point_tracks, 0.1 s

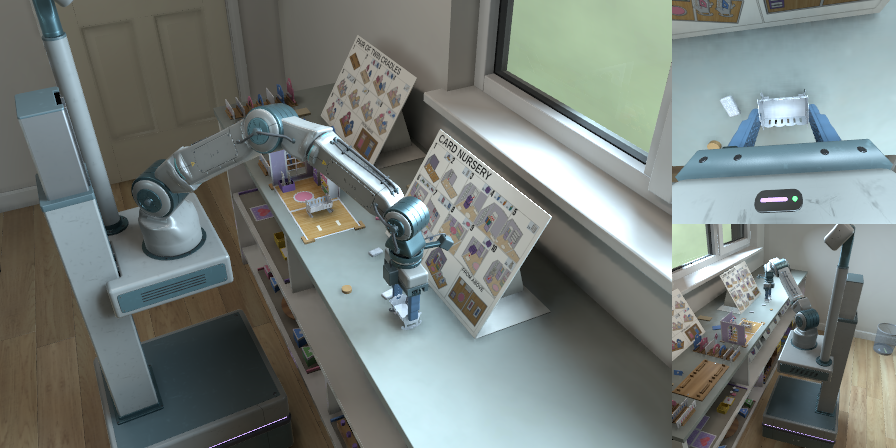R 148 171 1395, 5 81 58, 37 52 -77, 63. Base. Camera 1710, -5 -82 -57
0: (404.9, 259.2, 1.326)
1: (395.6, 291.3, 1.427)
2: (413.0, 315.2, 1.363)
base: (0.000, 0.000, 0.000)

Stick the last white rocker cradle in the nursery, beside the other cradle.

0: (403.6, 251.6, 1.321)
1: (395.0, 284.6, 1.421)
2: (411.0, 307.8, 1.359)
